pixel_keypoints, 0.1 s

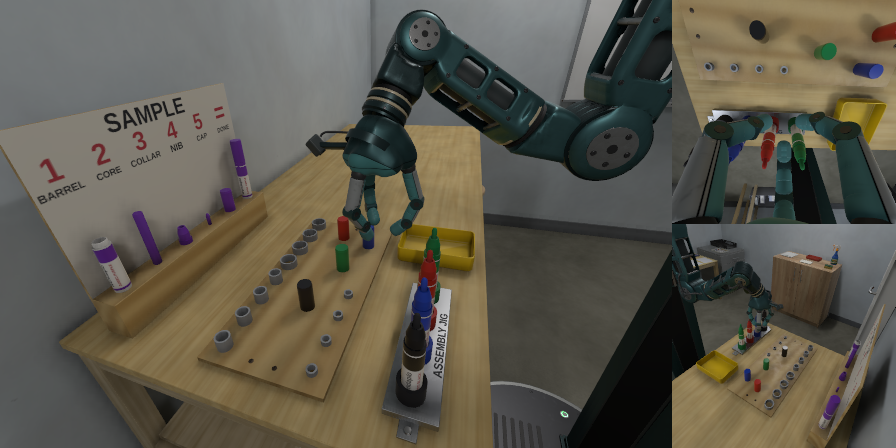R 66 0 486, 7 86 50, 74 -38 55, 33, tips 0 -25 153, 22 12 152, -21 12 152. Base. Camera 406, -6 -86 -50

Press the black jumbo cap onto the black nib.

R510409526501531521527508525t500500500i500500500m500500500 B500500500
